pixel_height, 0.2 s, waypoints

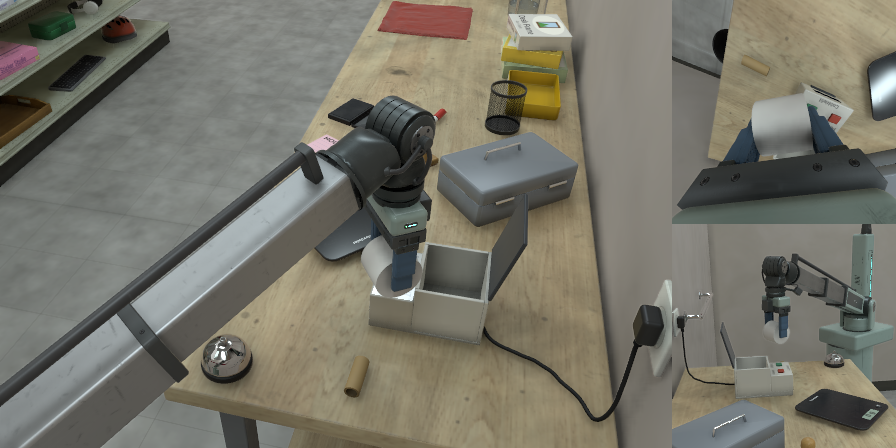R 77 592 654, 0 100 0, -33 0 94, 61. Camera 760, 0 62 78, 100 0 0

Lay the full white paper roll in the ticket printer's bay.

R430247168500536500494
